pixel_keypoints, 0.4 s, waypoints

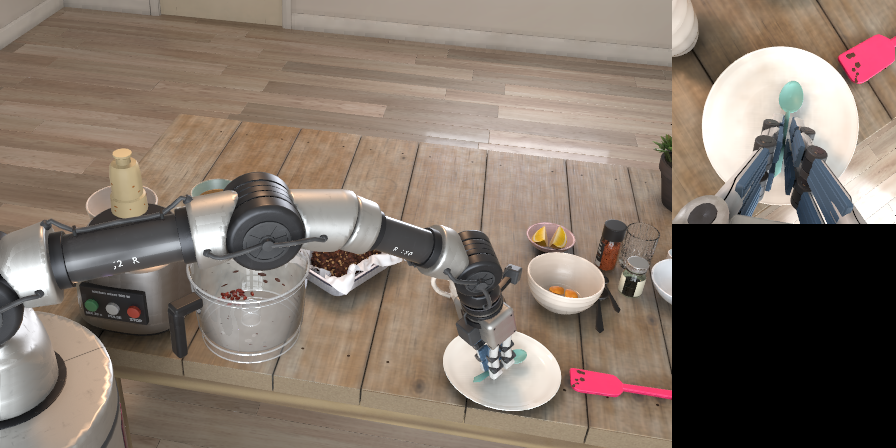R 268 227 1325, 27 66 69, 56 48 -68, 9. Camera 1731, 3 -83 -56

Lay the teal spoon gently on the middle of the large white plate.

R650637505654696502663706506
